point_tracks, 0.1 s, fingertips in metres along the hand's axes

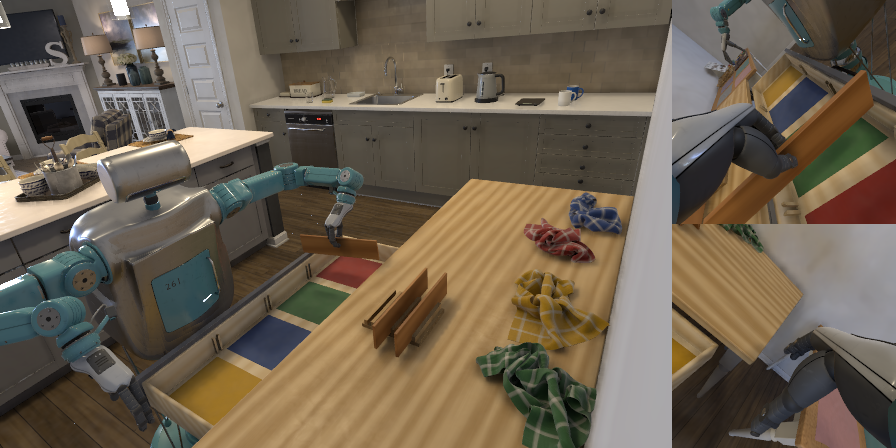R -402 358 832, 11 90 43, 81 17 -56, 96, tips 15 -12 123, 21 106 124, 4 106 125. L 3 64 1462, 11 90 42, 54 -41 74, 2, tips 14 -37 124, 17 -54 125, 4 -54 124. Base. Camera 1616, -11 -90 -43
0: (108.4, 359.6, 0.781)
1: (113.5, 394.7, 0.865)
2: (145.7, 419.0, 0.800)
3 thumb: (0.015, -0.012, 0.123)
4 index: (0.021, 0.106, 0.124)
5 middle: (0.004, 0.106, 0.125)
10: (331.8, 209.6, 1.412)
11: (337.5, 240.2, 1.470)
12: (334.1, 243.0, 1.454)
13 thumb: (0.014, -0.037, 0.124)
14 index: (0.017, -0.054, 0.125)
15 middle: (0.004, -0.054, 0.124)
base: (0.000, 0.000, 0.000)

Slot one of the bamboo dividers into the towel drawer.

0: (108.3, 359.5, 0.781)
1: (113.4, 394.6, 0.865)
2: (145.6, 418.9, 0.800)
10: (331.0, 213.0, 1.429)
11: (336.6, 243.1, 1.487)
12: (333.3, 245.7, 1.473)
13 thumb: (0.018, -0.063, 0.112)
14 index: (0.020, -0.036, 0.117)
15 middle: (0.005, -0.047, 0.121)
